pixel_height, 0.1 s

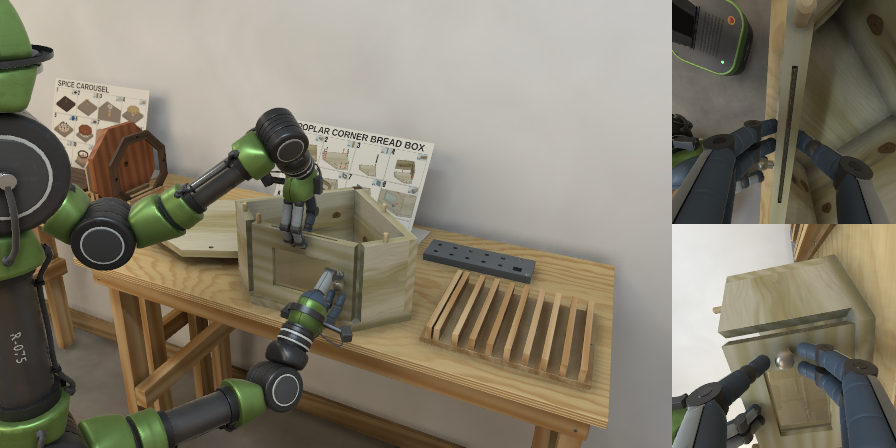R 14 556 919, 42 2 91, -9 100 2, 29, tips 0 -24 145, 12 22 146, -12 22 146. L -56 490 995, 0 100 0, 42 0 91, 13, tips 0 17 145, 12 -13 146, -12 -13 146. Base. Camera 654, 1 42 91, 100 -2 0

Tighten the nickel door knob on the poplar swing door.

R335286098492500482501t500500500i500500500m500501500 L301237165500500500487t500485494i500515493m500513494 B500500500
